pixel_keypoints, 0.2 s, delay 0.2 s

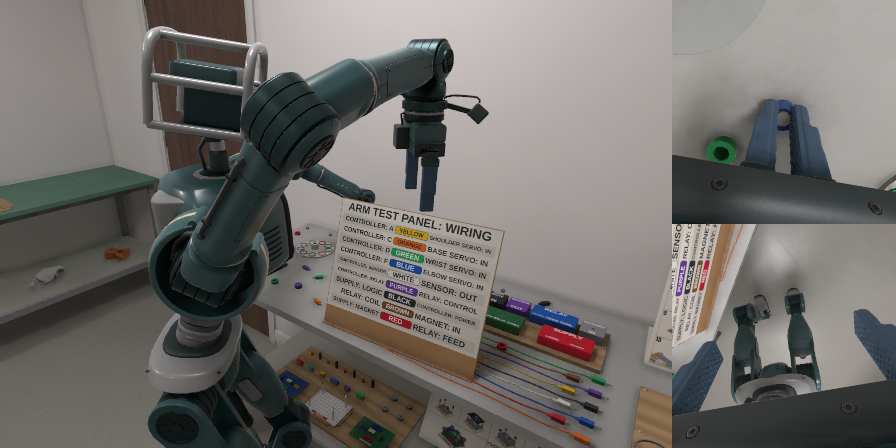R 140 -54 713, 0 93 37, 4 37 -93, 110. L 106 109 1550, 1 98 20, -100 2 -3, 11. Base. Camera 701, 0 -93 -37

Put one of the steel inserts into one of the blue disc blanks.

R586344501 L528495500520542500535542500 B500500500
